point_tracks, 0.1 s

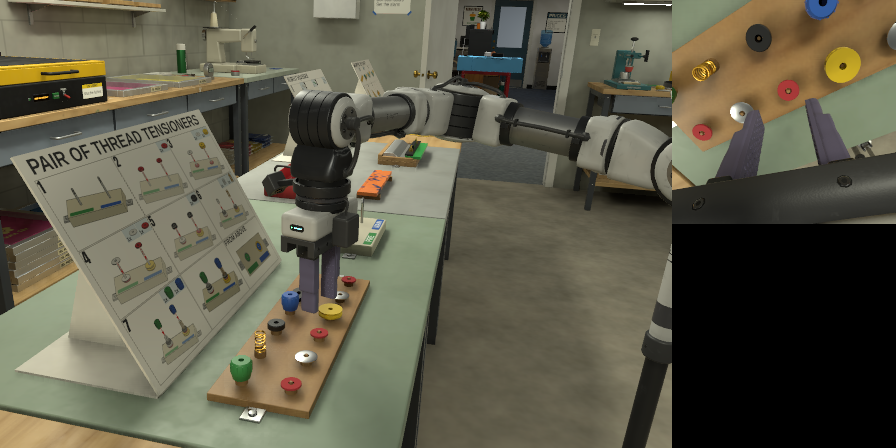R -21 91 734, -3 95 31, 48 -26 84, 38. Camera 399, 3 -95 -32
0: (320.5, 204.4, 0.696)
1: (307.0, 302.8, 0.709)
2: (329.8, 286.1, 0.758)

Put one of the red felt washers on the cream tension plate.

0: (319.6, 208.1, 0.699)
1: (305.6, 306.1, 0.712)
2: (328.6, 289.4, 0.761)
